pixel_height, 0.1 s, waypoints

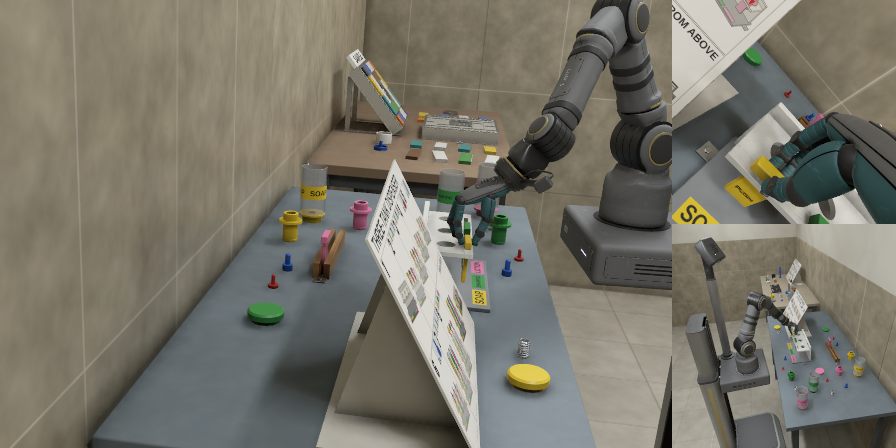R 254 423 1360, -6 100 -1, -99 -6 10, 9, tips 13 29 105, 18 51 106, 3 51 106. Base. Camera 539, 2 29 96, 100 -6 0

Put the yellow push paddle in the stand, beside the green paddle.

R468237115500500500502t500500499i499503500m500503500 B501499500
